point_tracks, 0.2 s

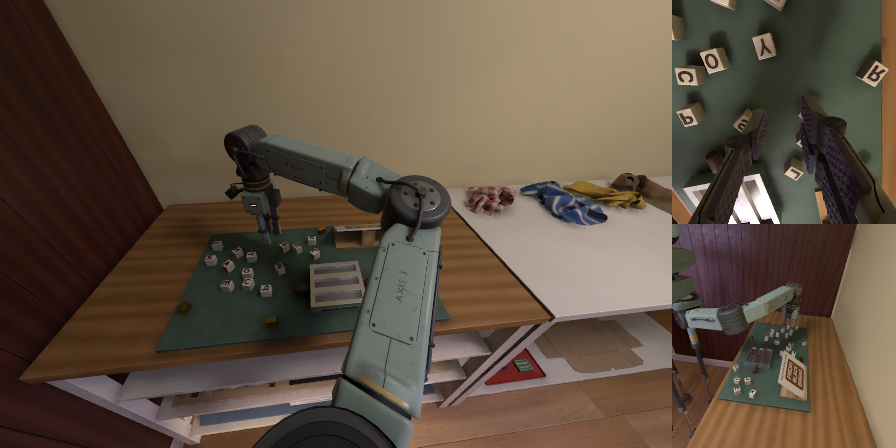R -186 26 625, 0 79 62, 14 -61 78, 31. Base. Camera 514, 0 -79 -62
0: (259.4, 195.1, 0.552)
1: (264.9, 238.3, 0.605)
2: (271.7, 226.5, 0.645)
base: (0.000, 0.000, 0.000)

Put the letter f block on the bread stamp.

0: (269.8, 199.2, 0.581)
1: (271.2, 239.1, 0.639)
2: (283.1, 229.2, 0.673)
